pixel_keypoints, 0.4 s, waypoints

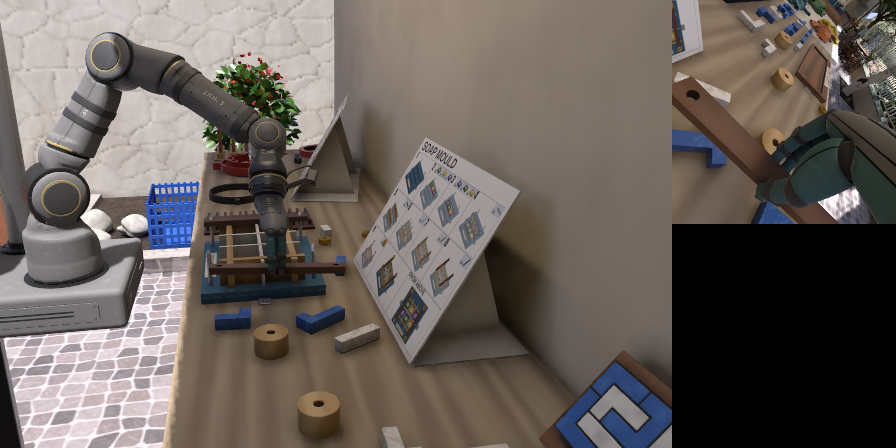R -96 68 1005, 1 95 31, 7 31 -95, 19, tips 13 21 106, 18 52 105, 4 52 105. Base. Camera 490, 0 -95 -32

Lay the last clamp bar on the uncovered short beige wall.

R426420591428512581428519597t500519495i499491497m500490495 B500499500
